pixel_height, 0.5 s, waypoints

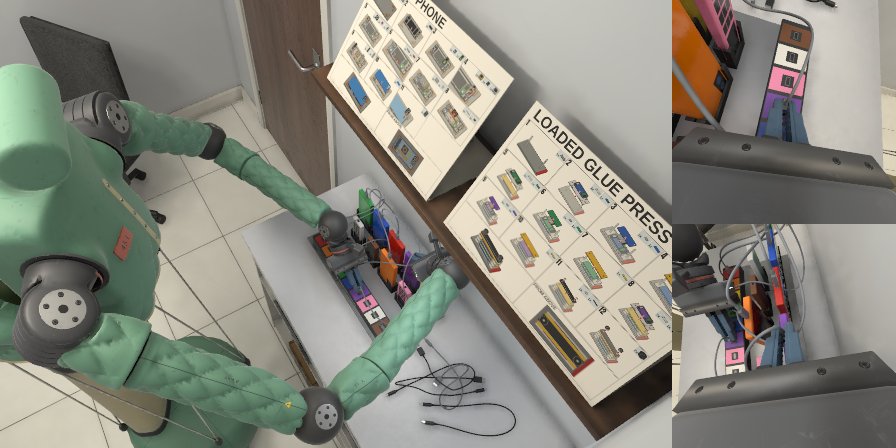R 187 1442 807, -36 70 61, 86 0 50, 6. L 25 1563 777, 35 70 -62, -86 -1 -50, 7. Base. Camera 1625, -2 84 54, 100 3 0

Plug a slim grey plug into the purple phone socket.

R414257183500500499513 L358286060500500499512
